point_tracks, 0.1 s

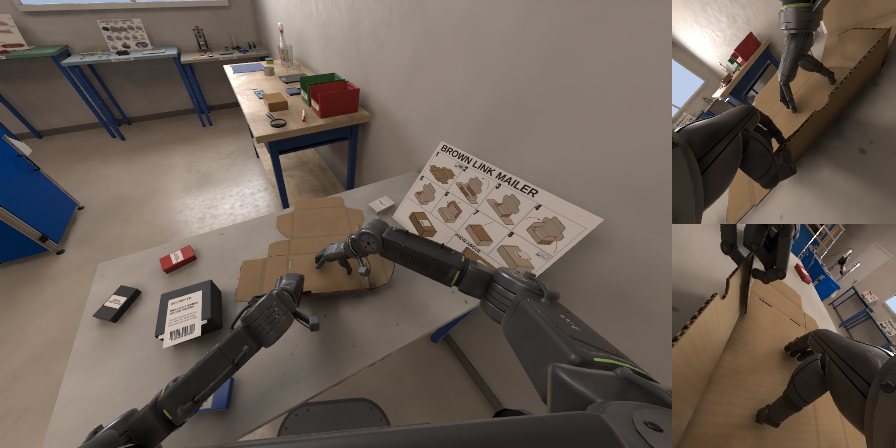R -7 138 684, -2 67 75, -97 -19 14, 81, tips 13 -8 102, 18 90 104, 3 89 105, -10 89 102, -23 88 86. L -95 187 590, 1 57 82, -9 82 -57, 2, tips 14 -30 89, 15 -50 90, 5 -38 53, -9 -35 47, -18 -35 43. Base. Camera 609, 0 -68 -73
0: (333.5, 244.7, 0.595)
1: (348.9, 271.7, 0.677)
2: (317.0, 264.4, 0.692)
3: (0.013, -0.008, 0.102)
4: (0.018, 0.090, 0.104)
5: (0.003, 0.089, 0.105)
6: (-0.010, 0.089, 0.102)
7: (-0.023, 0.088, 0.086)
10: (290.9, 277.2, 0.491)
11: (298.1, 298.2, 0.584)
12: (299.6, 290.0, 0.596)
13: (0.014, -0.030, 0.089)
14: (0.015, -0.050, 0.090)
15: (0.005, -0.038, 0.053)
16: (-0.009, -0.035, 0.047)
17: (-0.018, -0.035, 0.043)
base: (0.000, 0.000, 0.000)

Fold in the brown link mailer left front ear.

0: (332.9, 246.2, 0.603)
1: (349.2, 273.1, 0.683)
2: (317.6, 266.2, 0.700)
3: (0.013, -0.006, 0.103)
4: (0.017, 0.090, 0.104)
5: (0.002, 0.090, 0.106)
6: (-0.010, 0.090, 0.102)
10: (289.6, 275.6, 0.493)
11: (297.0, 297.0, 0.586)
12: (298.8, 288.5, 0.598)
13: (0.014, -0.029, 0.089)
14: (0.015, -0.051, 0.090)
17: (-0.018, -0.034, 0.043)
